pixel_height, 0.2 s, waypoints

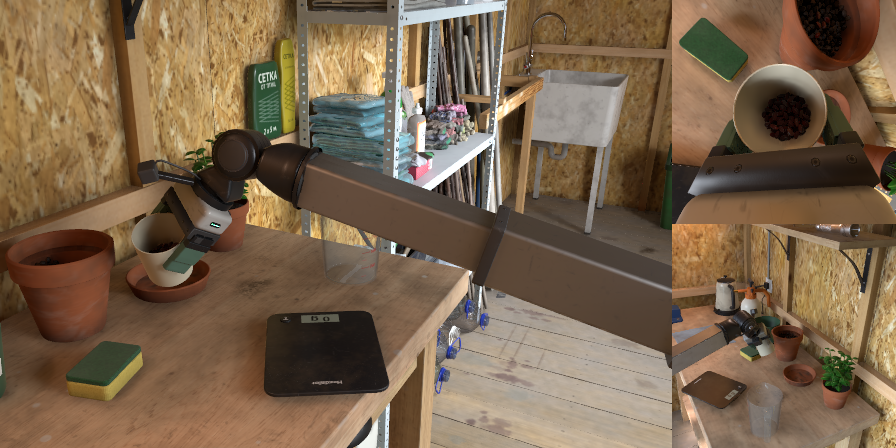R -253 374 895, -66 75 0, -49 -43 76, 75. Camera 529, 0 36 93, 100 0 0

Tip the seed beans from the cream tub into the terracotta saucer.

R166231153515492498495
